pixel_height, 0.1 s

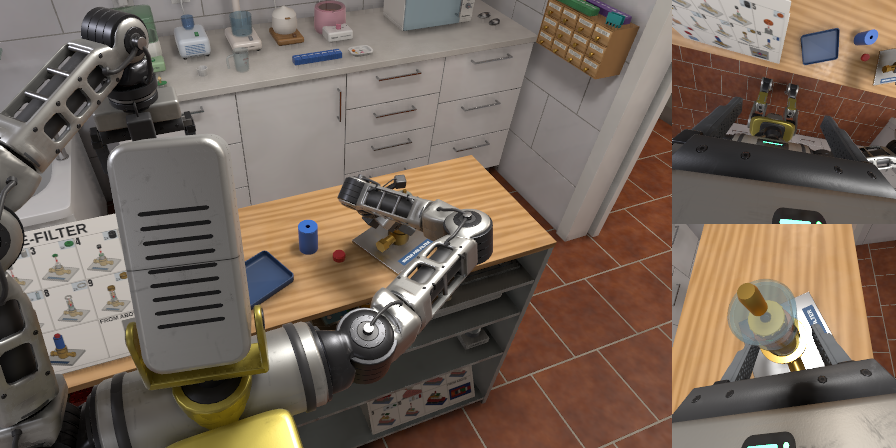R 168 854 921, 58 73 36, 52 0 -85, 74. L -273 468 616, 0 100 0, 94 0 35, 110. Base. Camera 931, 1 68 73, 100 -1 0

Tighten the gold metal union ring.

R399220077500460500500 L155169464 B500500500
